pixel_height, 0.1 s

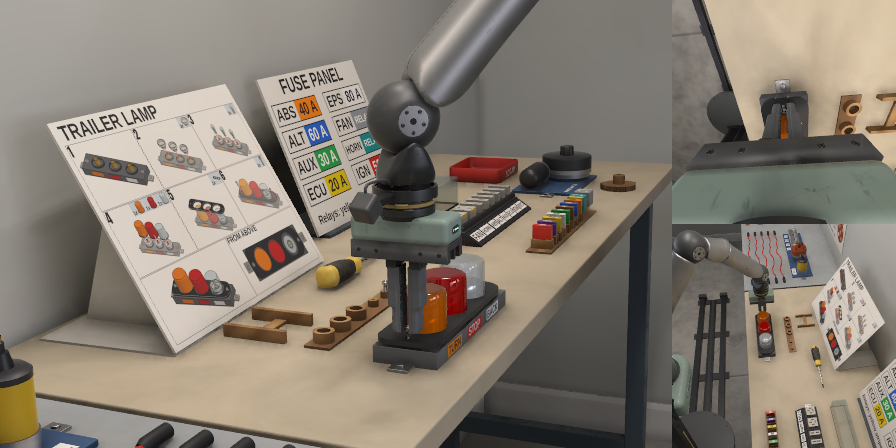R 65 376 1126, 0 100 0, -90 0 43, 8. Camera 425, -1 23 97, 100 4 0

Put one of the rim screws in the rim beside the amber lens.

R406323045500500500492
